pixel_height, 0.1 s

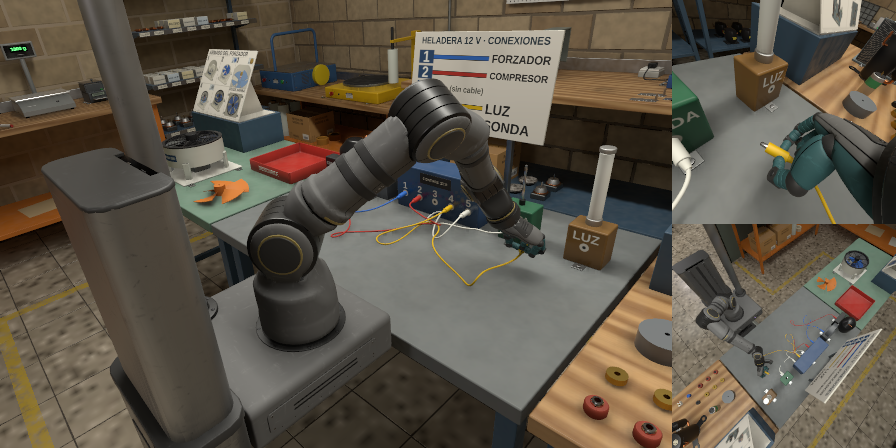R 358 529 830, 8 90 43, 81 20 -55, 3, tips 15 27 90, 16 47 92, 5 38 53. Base. Camera 573, -4 46 89, 100 9 0

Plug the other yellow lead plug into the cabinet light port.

R551257038499518502497t501510496i501492495m500500500
